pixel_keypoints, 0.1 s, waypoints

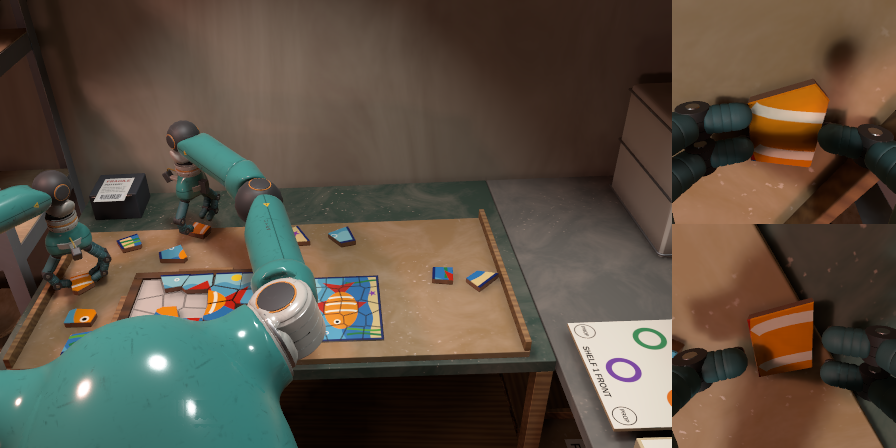R -329 3 1596, 3 83 55, 46 -50 73, 43, tips 0 -30 130, 12 30 131, -12 29 131. L -548 126 1438, 5 84 54, -87 31 -39, 38, tips 0 29 130, 12 -26 131, -12 -26 131. Base. Camera 900, -4 -84 -55

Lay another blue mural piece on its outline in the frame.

R355436500t500500500i500500500m500501500 L232513498237587500257577496t500488495i500509497m500509497 B500500500
